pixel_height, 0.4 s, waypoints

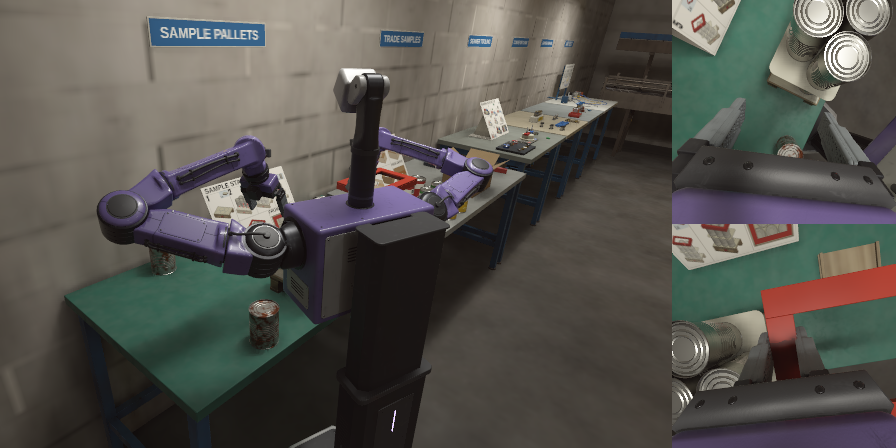R 95 532 1475, -32 91 26, 64 0 77, 32. L -164 493 1144, 17 89 42, 93 0 -38, 94. Base. Camera 847, 3 42 91, 100 -6 0

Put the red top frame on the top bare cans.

R334179363500498500490 L241206348499466500500 B500500500
